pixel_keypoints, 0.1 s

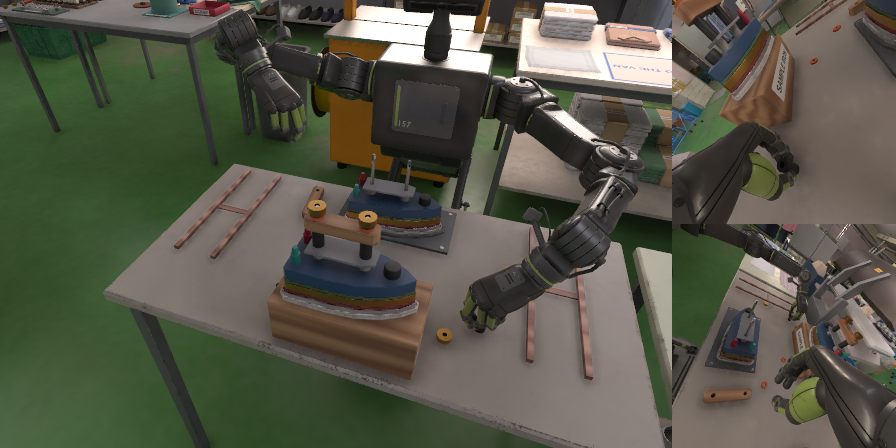R -101 -196 932, 4 74 67, 72 44 -53, 15, tips 15 32 124, 24 62 126, 6 62 125, -9 40 66, -21 39 59. L 269 175 789, 0 77 64, 99 -7 9, 11, tips 16 -33 124, 23 -59 125, 7 -59 125, -10 -40 60, -21 -39 55. Base. Camera 667, 0 -77 -64

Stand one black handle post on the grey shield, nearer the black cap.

R446284500448360500458368500t500500500i500500500m500499500l500500500 L662569493652637493641638494t501487496i498507497m500507497r500499497l500500498 B500500500
